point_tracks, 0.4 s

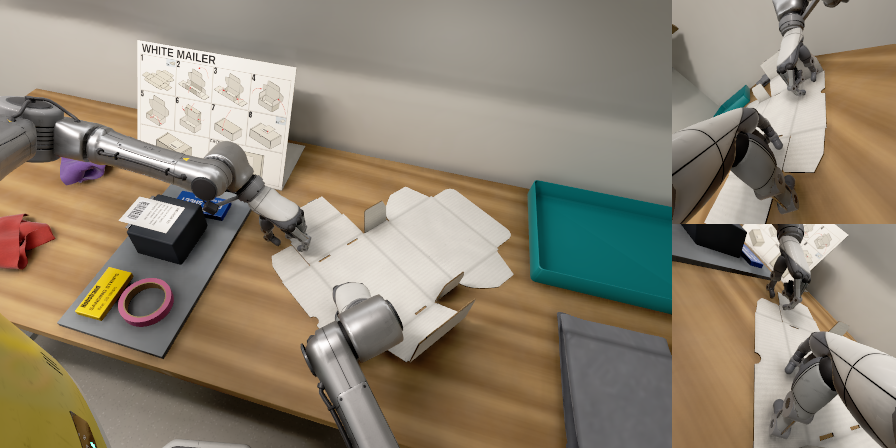R 16 200 816, -3 65 76, -14 -76 64, 26, tips 15 20 122, 17 79 123, 7 47 80, -11 43 71. L -106 52 928, 13 70 70, -92 -19 35, 27, tips 15 -21 123, 16 -81 124, 7 -47 80, -11 -44 72. Base. Camera 754, 3 -65 -76
0: (345.9, 292.4, 0.725)
1: (344.8, 334.5, 0.801)
2: (341.3, 313.2, 0.831)
3: (0.015, 0.020, 0.122)
4: (0.017, 0.079, 0.123)
5: (0.007, 0.047, 0.080)
6: (-0.011, 0.043, 0.071)
10: (275.8, 207.6, 0.844)
11: (279.1, 243.9, 0.937)
12: (297.2, 248.1, 0.920)
13: (0.015, -0.021, 0.123)
14: (0.016, -0.081, 0.124)
15: (0.007, -0.047, 0.080)
16: (-0.011, -0.044, 0.072)
base: (0.000, 0.000, 0.000)

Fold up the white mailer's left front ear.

0: (345.6, 296.4, 0.734)
1: (344.6, 338.4, 0.809)
2: (341.1, 317.0, 0.840)
3: (0.015, 0.021, 0.124)
4: (0.016, 0.083, 0.126)
5: (0.007, 0.048, 0.080)
10: (279.2, 213.5, 0.845)
11: (282.0, 249.1, 0.938)
12: (300.2, 253.4, 0.922)
13: (0.015, -0.021, 0.122)
14: (0.016, -0.080, 0.123)
